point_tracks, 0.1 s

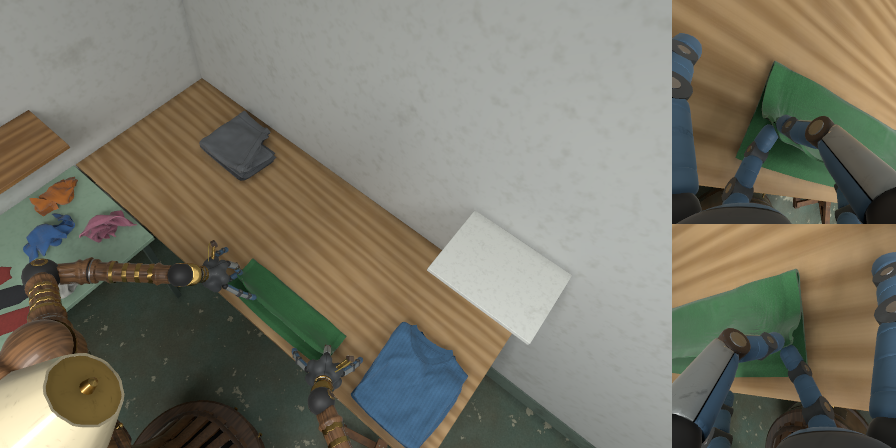R -34 473 1644, 3 -20 98, -12 97 20, 2, tips 0 -13 179, 121 0 176, -1 8 180, -116 0 177. L -377 190 1775, 51 7 86, 67 -66 -34, 0, tips 0 2 177, 116 0 177, 5 -18 176, -116 0 177. Base. Camera 2520, 6 -49 -87
0: (323.5, 372.2, 1.527)
1: (325.8, 352.1, 1.642)
2: (325.1, 357.6, 1.646)
3: (0.000, -0.013, 0.179)
4: (0.121, 0.000, 0.176)
5: (-0.001, 0.008, 0.180)
6: (-0.116, 0.000, 0.177)
10: (214.9, 272.7, 1.672)
11: (239.2, 270.3, 1.772)
12: (236.1, 273.6, 1.779)
13: (0.000, 0.002, 0.177)
14: (0.116, 0.000, 0.177)
15: (0.005, -0.018, 0.176)
16: (-0.116, 0.000, 0.177)
base: (0.000, 0.000, 0.000)

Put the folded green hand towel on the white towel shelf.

0: (322.6, 373.4, 1.530)
1: (325.1, 353.3, 1.645)
2: (324.4, 358.4, 1.649)
3: (0.000, 0.001, 0.170)
4: (0.120, 0.000, 0.176)
5: (0.000, -0.017, 0.163)
10: (214.3, 273.9, 1.675)
11: (238.6, 271.4, 1.775)
12: (235.6, 274.7, 1.782)
13: (0.000, -0.010, 0.169)
14: (0.117, 0.000, 0.177)
15: (0.000, -0.003, 0.167)
